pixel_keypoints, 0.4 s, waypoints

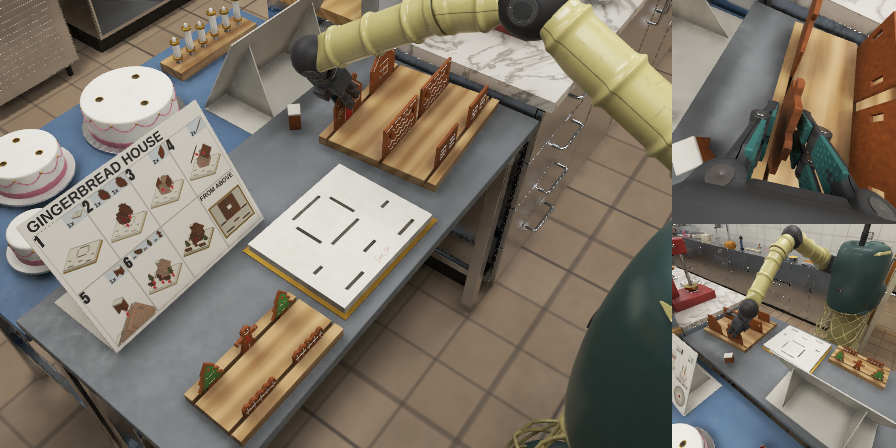R 23 -311 1562, 32 16 93, 84 40 -36, 26. Camera 1082, -1 -65 -76

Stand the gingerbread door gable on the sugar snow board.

R492279501503304498513310503
